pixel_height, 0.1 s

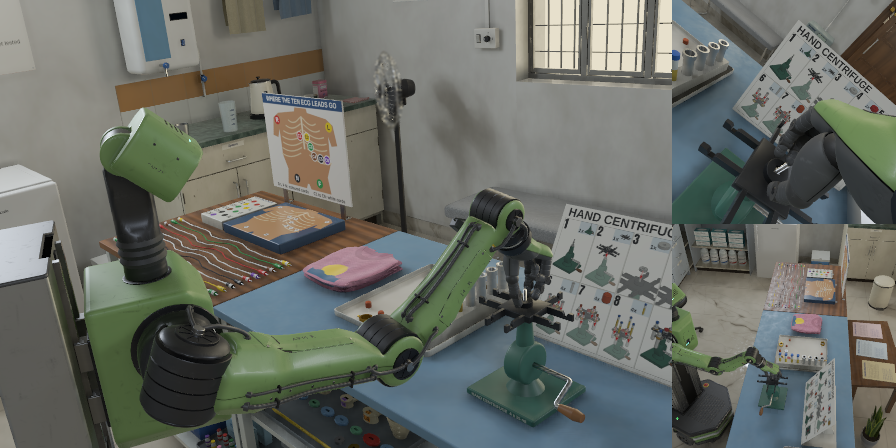R 291 579 1145, 1 100 -1, 71 0 70, 28, tips 15 24 124, 24 68 125, 6 68 126, -10 43 56. Base. Camera 791, -3 33 94, 100 10 0

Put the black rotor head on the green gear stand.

R524285230501501499509t500496500i500505500m500506500r500498506 B500500500
